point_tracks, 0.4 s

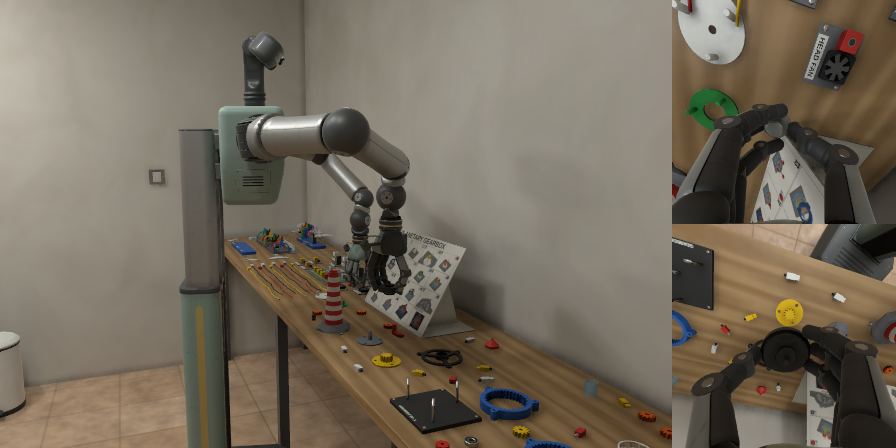R 140 160 1458, 0 99 15, -65 -12 75, 53, tips 0 -34 145, 23 29 146, 0 37 147, -23 30 146. L 91 215 2089, 1 99 14, 85 -8 52, 23, tips 0 12 142, 23 -5 142, 0 -29 148, -23 -6 142. Base. Camera 602, -1 -99 -15
0: (389.4, 239.2, 1.440)
1: (399.0, 287.3, 1.431)
2: (378.7, 281.7, 1.486)
3: (0.000, -0.034, 0.145)
4: (0.023, 0.029, 0.146)
5: (0.000, 0.037, 0.147)
6: (-0.023, 0.030, 0.146)
10: (359.3, 249.0, 2.072)
11: (364.2, 279.8, 2.100)
12: (354.7, 281.4, 2.078)
13: (0.000, 0.012, 0.142)
14: (0.023, -0.005, 0.142)
15: (0.000, -0.029, 0.148)
16: (-0.023, -0.006, 0.142)
base: (0.000, 0.000, 0.000)

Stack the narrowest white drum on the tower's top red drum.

0: (389.2, 239.1, 1.440)
1: (396.7, 286.6, 1.437)
2: (380.6, 282.2, 1.480)
3: (0.000, -0.022, 0.143)
4: (0.023, 0.026, 0.145)
5: (0.000, 0.022, 0.144)
6: (-0.023, 0.026, 0.145)
10: (356.3, 228.9, 2.017)
11: (359.6, 261.1, 2.042)
12: (353.0, 262.0, 2.027)
13: (0.000, 0.013, 0.143)
14: (0.023, -0.013, 0.145)
15: (0.000, -0.011, 0.144)
16: (-0.023, -0.014, 0.145)
